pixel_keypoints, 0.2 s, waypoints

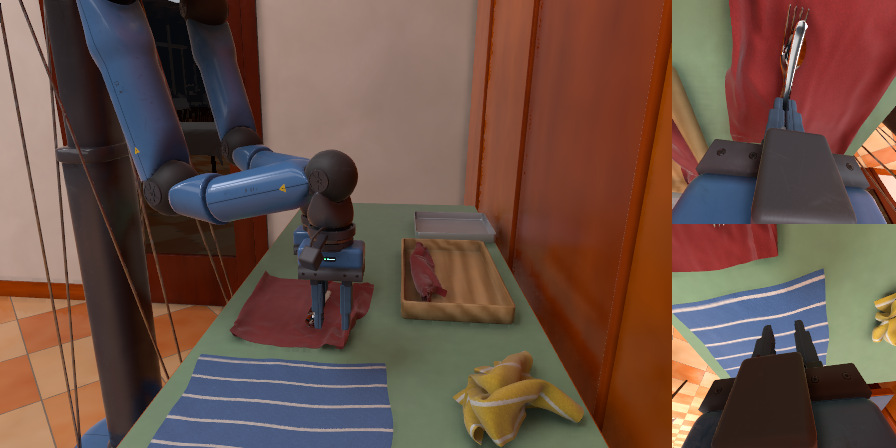R -5 146 755, 1 96 29, 99 3 -12, 30. L -32 127 1006, 1 96 29, -98 -4 17, 6. Base. Camera 468, -1 -96 -29

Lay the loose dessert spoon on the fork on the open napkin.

R495530500 L482516501478596500488598501 B500500500
